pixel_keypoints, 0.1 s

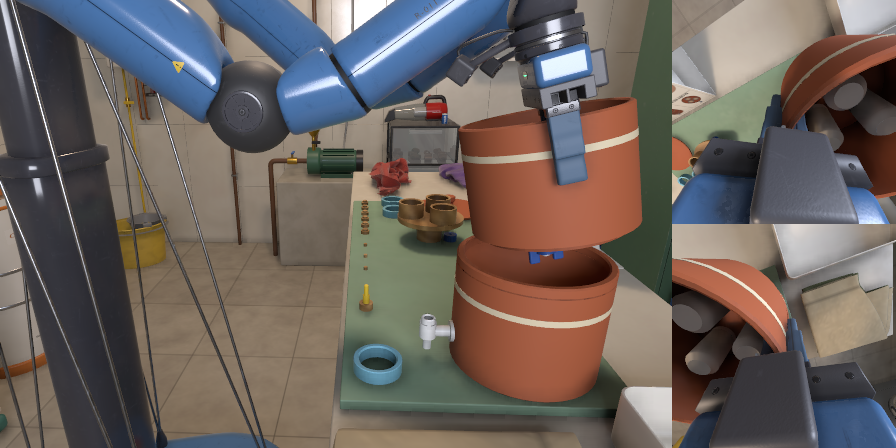R 249 -58 493, 27 94 22, -20 27 -94, 11. L 330 -114 649, 25 95 19, -65 31 -69, 11. Base. Camera 1223, -1 -94 -33

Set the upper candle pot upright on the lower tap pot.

R728269484726440486731446506 L730263485729397504732393493 B500500500
